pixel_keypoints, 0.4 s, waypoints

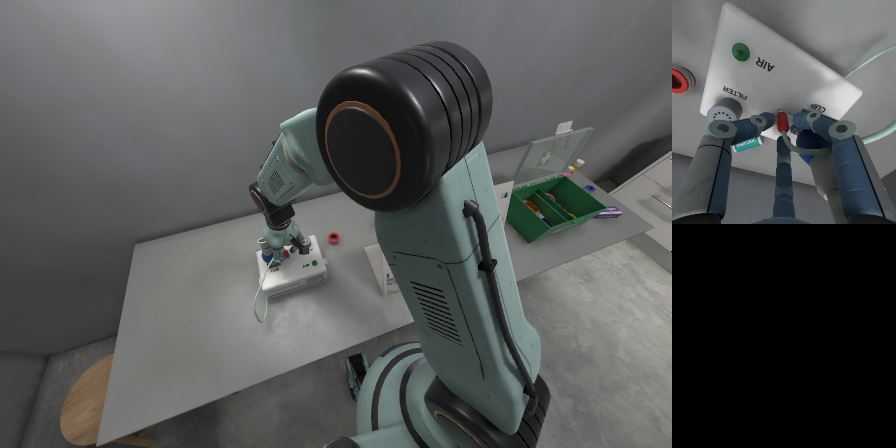R -153 81 676, -8 59 81, -95 20 -24, 25, tips 0 -21 146, 18 10 146, -18 10 147. Base. Camera 730, 0 -57 -82

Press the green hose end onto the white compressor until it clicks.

R444504496454536495442540498t500500500i499500500m500500500 B500500500
